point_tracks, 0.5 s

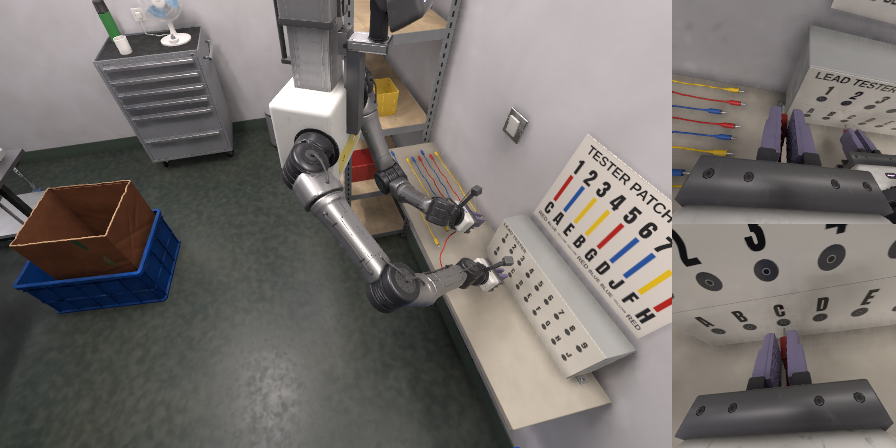R 545 171 1054, 87 11 48, 24 75 -62, 11. L 476 -13 1067, 88 14 46, 21 75 -63, 11. Base. Camera 1004, -3 -64 -77
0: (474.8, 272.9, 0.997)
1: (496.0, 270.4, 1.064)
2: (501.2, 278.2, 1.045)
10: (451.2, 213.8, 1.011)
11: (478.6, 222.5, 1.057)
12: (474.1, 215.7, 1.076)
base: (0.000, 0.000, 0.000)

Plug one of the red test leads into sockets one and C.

0: (477.8, 271.6, 0.998)
1: (499.5, 271.0, 1.062)
2: (502.9, 276.1, 1.050)
10: (451.2, 213.8, 1.011)
11: (477.8, 221.3, 1.060)
12: (474.9, 216.9, 1.073)
